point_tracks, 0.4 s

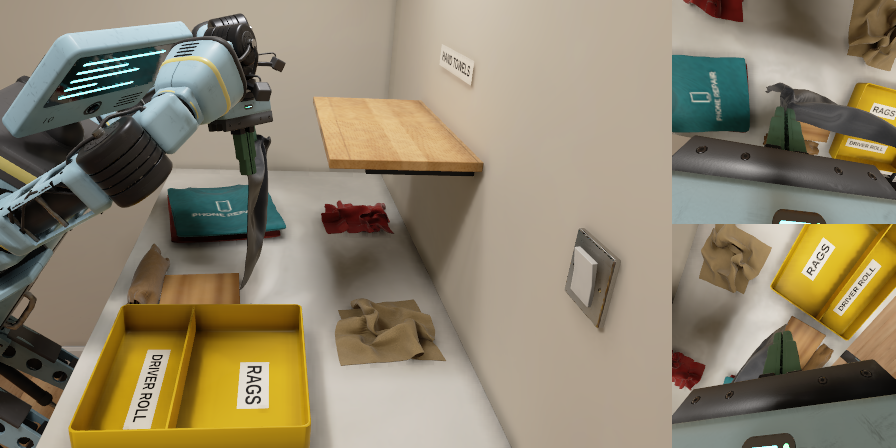R -156 -100 1083, 10 96 28, -62 28 -73, 1. L -179 -188 1290, 15 89 43, 10 42 -90, 2. Base. Camera 661, 5 -92 -40
0: (236.9, 98.4, 1.050)
1: (251.1, 165.6, 1.090)
2: (242.7, 168.0, 1.075)
10: (238.2, 77.7, 1.238)
11: (250.3, 135.5, 1.280)
12: (250.5, 132.5, 1.300)
base: (0.000, 0.000, 0.000)

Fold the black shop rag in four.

0: (236.9, 98.4, 1.050)
1: (251.0, 165.6, 1.090)
2: (242.8, 167.9, 1.075)
10: (238.2, 77.7, 1.238)
11: (250.3, 135.4, 1.281)
12: (250.5, 132.7, 1.299)
